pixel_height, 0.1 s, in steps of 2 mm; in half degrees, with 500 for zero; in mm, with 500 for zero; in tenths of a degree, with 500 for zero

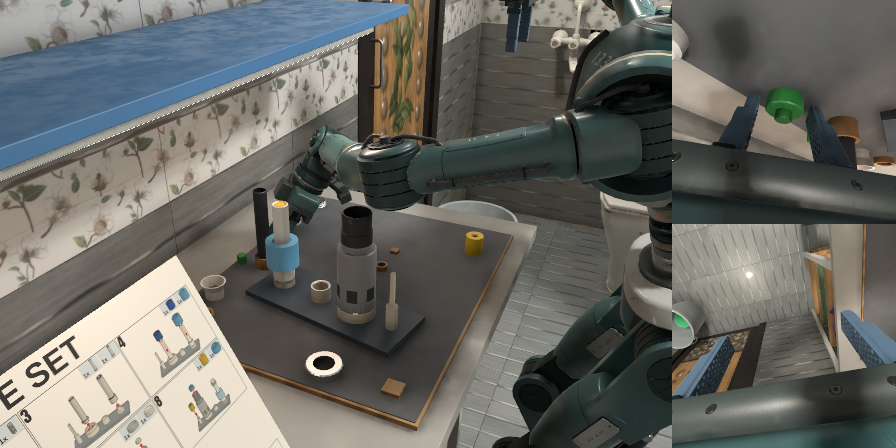R 372 236 1283, 0 100 0, -45 0 -89, 110. L -124 549 1018, -53 85 -9, 17 0 -99, 49. Base. Camera 1427, -1 46 89, 100 1 0

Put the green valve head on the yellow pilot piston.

R517040595 L274237439500500500483 B500500500
